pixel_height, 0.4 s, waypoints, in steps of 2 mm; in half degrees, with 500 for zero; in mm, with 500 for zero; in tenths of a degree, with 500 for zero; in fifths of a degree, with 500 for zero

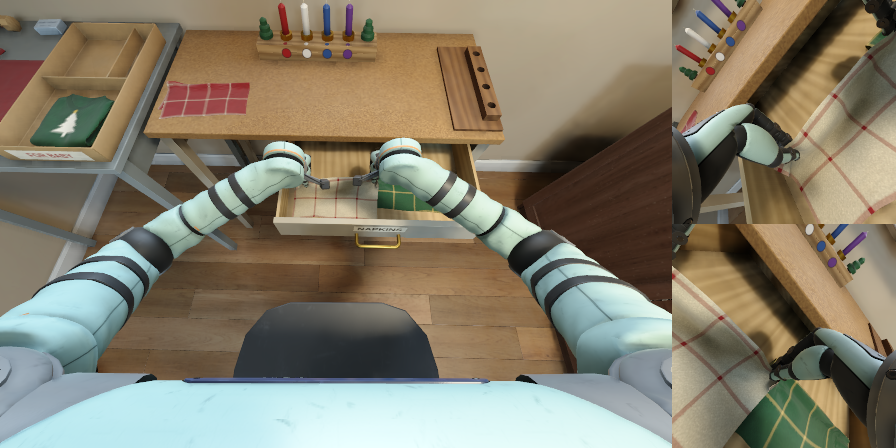R 103 550 358, 0 100 -6, -5 6 100, 0, tips 13 34 106, 18 43 106, 3 42 105. L -81 555 353, 0 100 -6, -6 -6 -100, 0, tips 13 -29 105, 17 -40 105, 4 -40 106. Base. Head 0 55. Camera 1258, 0 93 37, 100 0 0

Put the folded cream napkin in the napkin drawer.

R372172345498500500501t501518494i499492496m500496498 L307175342498500500500t501486496i499507497m500505497 B500500500
